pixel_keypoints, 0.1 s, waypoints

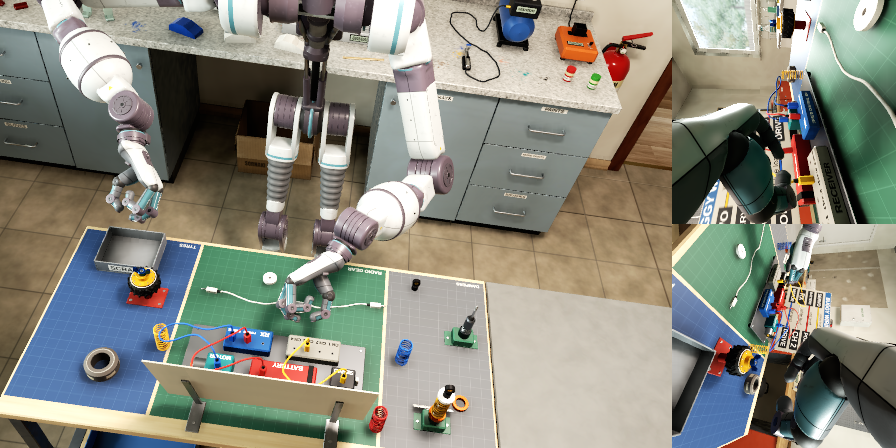R -499 -19 1409, -51 86 -5, 83 47 -31, 12, tips 24 36 133, 26 81 135, 9 54 93. L -70 228 1390, -1 99 -13, 95 5 30, 9, tips 24 -38 133, 26 -79 135, 8 -54 93. Base. Camera 1293, 10 -66 -74

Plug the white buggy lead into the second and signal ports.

R314421501283482500292491501t500500500i500500499m500500499 L459539491464614510450616504t500502500i499498500m500500500 B500500500
